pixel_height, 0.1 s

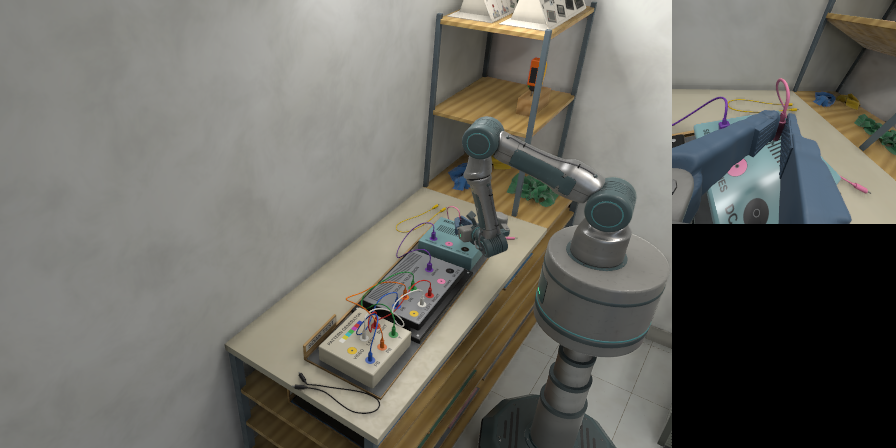R 449 1164 1775, -22 24 95, 97 -4 24, 8. Base. Camera 1325, -1 55 83, 100 2 0

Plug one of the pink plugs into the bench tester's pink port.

R453230128508496504499 B500500500
